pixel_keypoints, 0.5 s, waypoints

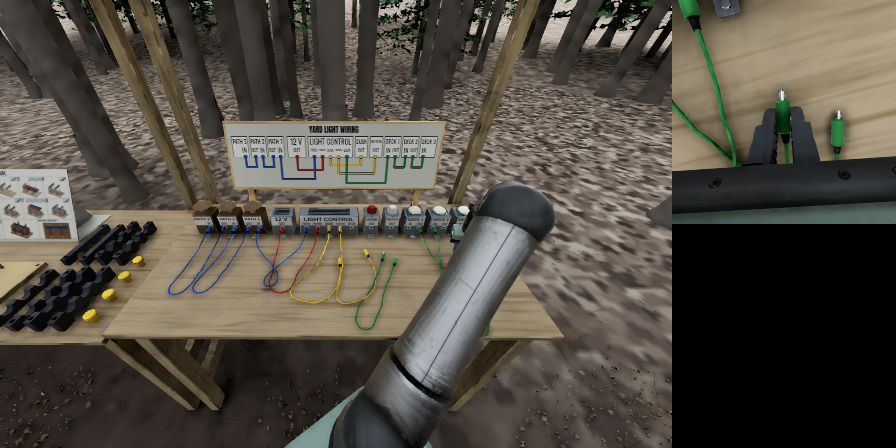R 445 94 871, 4 59 81, 99 11 -13, 11. Head -33 39. Camera 665, 0 -78 -63

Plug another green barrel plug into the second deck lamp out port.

R623484577608513567613513572 E499500
